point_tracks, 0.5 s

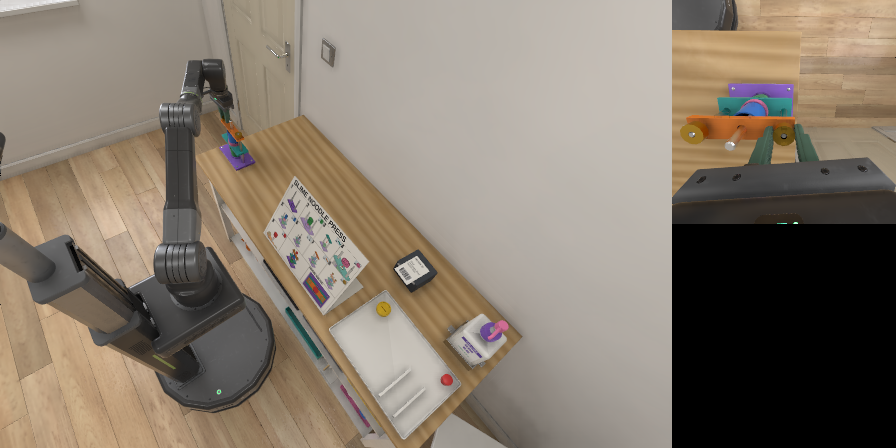R -488 -468 1427, -11 55 83, -68 -65 34, 28. Base. Camera 1928, 11 -55 -83
0: (219.2, 92.9, 1.328)
1: (227.4, 119.9, 1.419)
2: (221.3, 113.9, 1.435)
base: (0.000, 0.000, 0.000)

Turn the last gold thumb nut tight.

0: (219.0, 93.0, 1.327)
1: (221.6, 119.6, 1.416)
2: (226.5, 114.6, 1.437)
